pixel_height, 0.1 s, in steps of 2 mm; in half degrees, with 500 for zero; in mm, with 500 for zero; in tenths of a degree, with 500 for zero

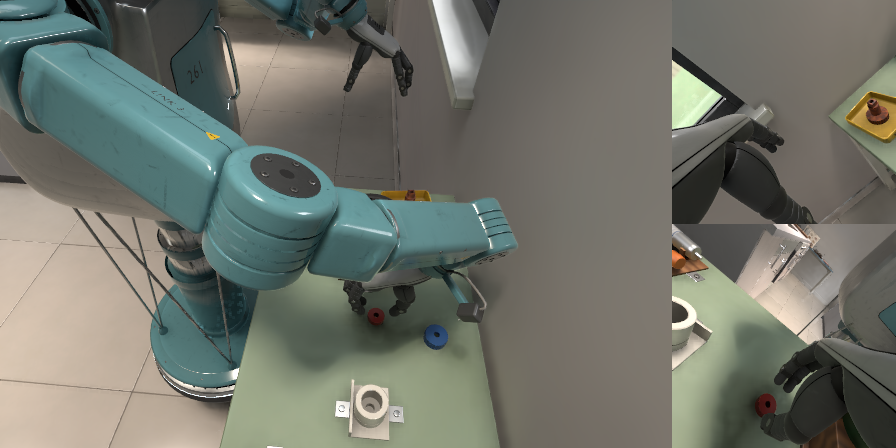R 79 548 318, 0 100 0, -98 0 22, 37, tips 15 21 124, 24 73 125, 6 73 125. L 92 402 750, 0 100 0, -100 0 7, 96, tips 15 12 123, 21 -106 124, 4 -106 125. Base. Camera 1387, 2 74 67, 100 -2 0

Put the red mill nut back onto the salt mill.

R376309416500500500501t500500500i500500500m500500500 L375087492
